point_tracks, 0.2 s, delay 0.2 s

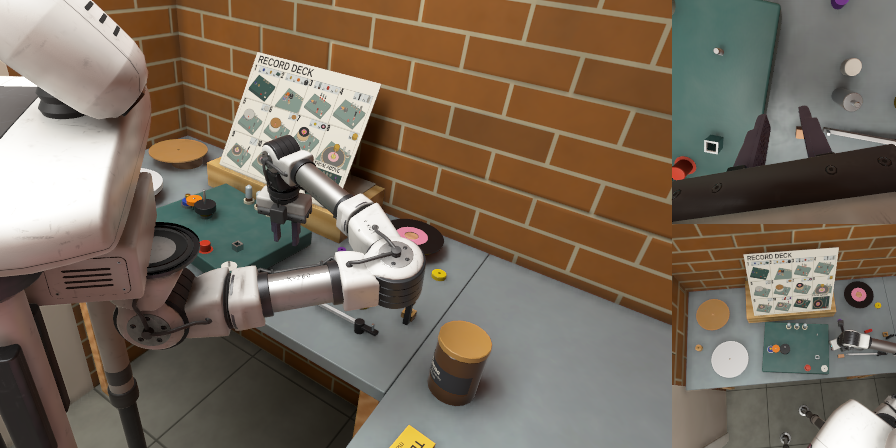R -114 31 1116, -2 76 64, 95 21 -22, 34. Base. Camera 719, 8 -85 -52
0: (283.2, 194.7, 1.039)
1: (274.6, 233.9, 1.122)
2: (296.5, 239.1, 1.110)
base: (0.000, 0.000, 0.000)

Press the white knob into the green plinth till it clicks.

0: (328.2, 199.8, 1.062)
1: (313.8, 242.3, 1.131)
2: (336.5, 246.4, 1.123)
